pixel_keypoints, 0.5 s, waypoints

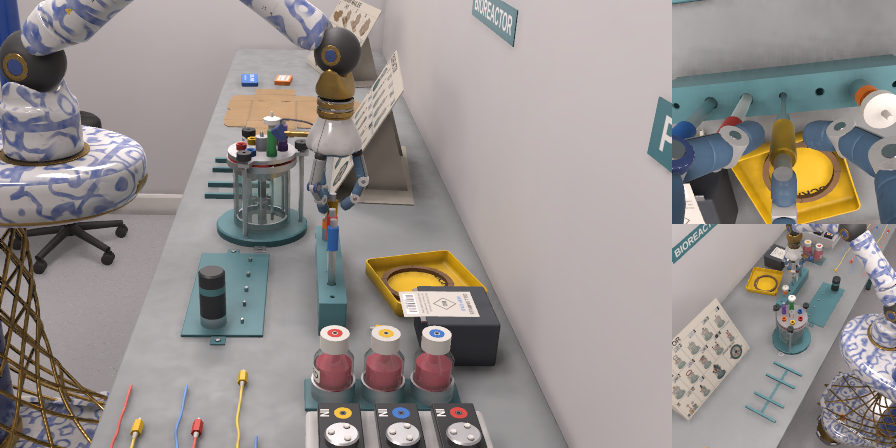R -7 -39 1295, -4 91 40, 55 -32 77, 30, tips 0 -23 146, 20 11 146, -20 11 146. Base. Camera 668, 3 -91 -41

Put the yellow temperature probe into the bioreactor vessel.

R498366501488474503504462500t500500500i500500500m500499500 B500500500
